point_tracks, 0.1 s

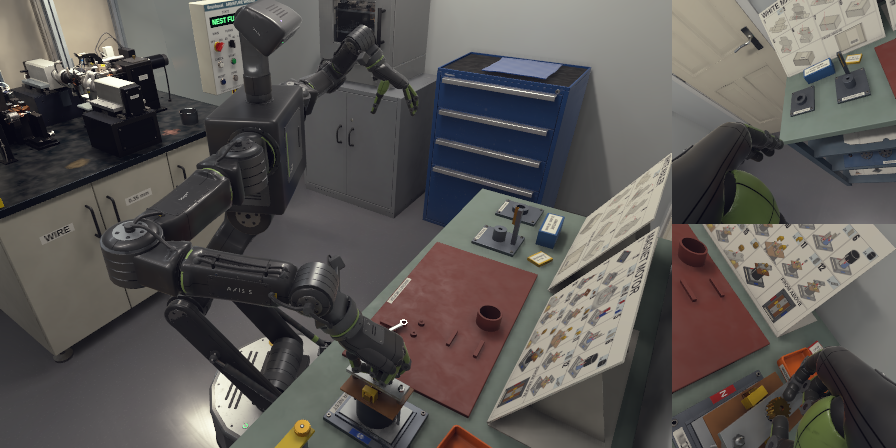R 72 260 810, -1 83 55, 99 8 -11, 8, tips 18 31 107, 17 63 109, 6 45 63, -10 43 56, -22 42 51. L 171 -338 1412, 1 85 53, -99 -7 13, 96, tips 15 12 123, 21 -106 124, 4 -106 125, -13 -107 122, -28 -104 102. Base. Camera 775, -1 -85 -53
0: (381.3, 324.9, 0.743)
1: (368.7, 373.8, 0.811)
2: (384.9, 375.7, 0.809)
3: (0.018, 0.031, 0.107)
4: (0.017, 0.063, 0.109)
5: (0.006, 0.045, 0.063)
6: (-0.010, 0.043, 0.056)
7: (-0.022, 0.042, 0.051)
10: (394.7, 68.9, 1.348)
11: (372.9, 109.1, 1.419)
12: (412.0, 110.7, 1.404)
13: (0.015, 0.012, 0.123)
14: (0.021, -0.106, 0.124)
15: (0.004, -0.106, 0.125)
16: (-0.013, -0.107, 0.122)
17: (-0.028, -0.104, 0.102)
base: (0.000, 0.000, 0.000)

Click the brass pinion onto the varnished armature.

0: (381.2, 325.7, 0.745)
1: (370.8, 374.8, 0.812)
2: (382.4, 376.2, 0.810)
3: (0.019, 0.043, 0.101)
4: (0.020, 0.051, 0.103)
6: (-0.011, 0.042, 0.056)
10: (394.6, 68.9, 1.348)
11: (372.9, 109.1, 1.420)
12: (411.9, 110.7, 1.404)
